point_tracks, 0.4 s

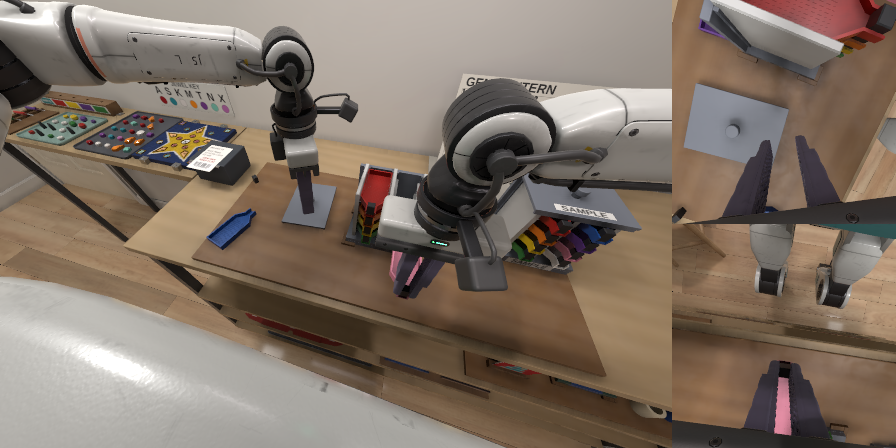R 114 102 364, -1 66 75, -96 -21 17, 13. L -64 -49 491, 0 63 78, 23 76 -61, 30. Base. Camera 1262, 0 -63 -78
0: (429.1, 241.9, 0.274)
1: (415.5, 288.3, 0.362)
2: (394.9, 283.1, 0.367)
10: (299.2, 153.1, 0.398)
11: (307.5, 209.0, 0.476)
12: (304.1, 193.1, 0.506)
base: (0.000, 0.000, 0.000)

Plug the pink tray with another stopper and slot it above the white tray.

0: (420.8, 234.2, 0.283)
1: (405.4, 279.5, 0.372)
2: (393.2, 277.7, 0.374)
10: (299.2, 153.1, 0.398)
11: (307.6, 209.0, 0.476)
12: (304.2, 193.2, 0.506)
